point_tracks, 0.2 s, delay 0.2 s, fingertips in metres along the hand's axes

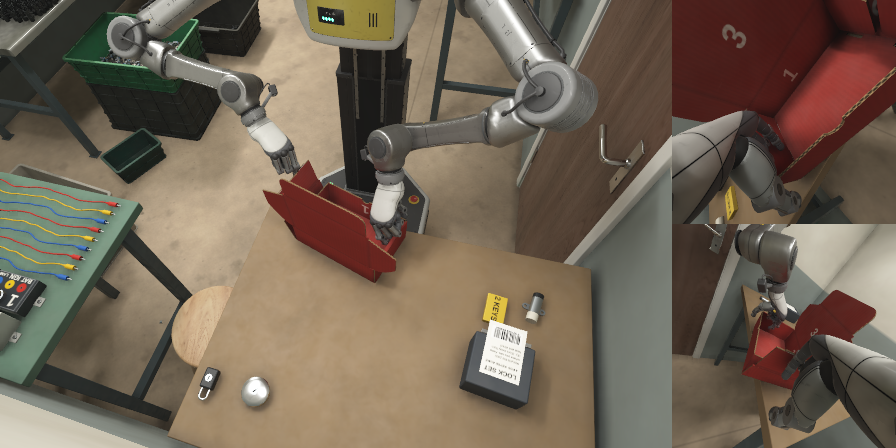R -123 -143 1100, 18 64 75, 59 54 -60, 28, tips 14 20 134, 16 81 135, 7 47 80, -11 44 71. L 151 11 1060, 47 49 73, 46 -84 27, 44, tips 12 -10 134, 16 -92 136, 7 -47 81, -11 -43 71. Base. Camera 1808, -7 -53 -84
0: (274.8, 132.0, 1.010)
1: (283.4, 164.4, 1.114)
2: (292.9, 172.7, 1.085)
3 thumb: (0.014, 0.020, 0.134)
4 index: (0.016, 0.081, 0.135)
5 middle: (0.007, 0.047, 0.080)
6 ring: (-0.011, 0.044, 0.071)
10: (375.6, 202.3, 0.972)
11: (399.9, 216.8, 1.068)
12: (389.2, 238.2, 1.051)
13 thumb: (0.012, -0.010, 0.134)
14 index: (0.016, -0.092, 0.136)
15 middle: (0.007, -0.047, 0.081)
16 ring: (-0.011, -0.043, 0.071)
base: (0.000, 0.000, 0.000)

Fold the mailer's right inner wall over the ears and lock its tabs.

0: (291.7, 139.7, 0.965)
1: (294.6, 168.1, 1.077)
2: (305.4, 178.7, 1.054)
3 thumb: (0.013, 0.019, 0.134)
10: (376.8, 208.0, 0.981)
11: (401.2, 219.5, 1.079)
12: (390.7, 240.9, 1.065)
14 index: (0.015, -0.091, 0.136)
15 middle: (0.007, -0.047, 0.080)
16 ring: (-0.012, -0.046, 0.076)
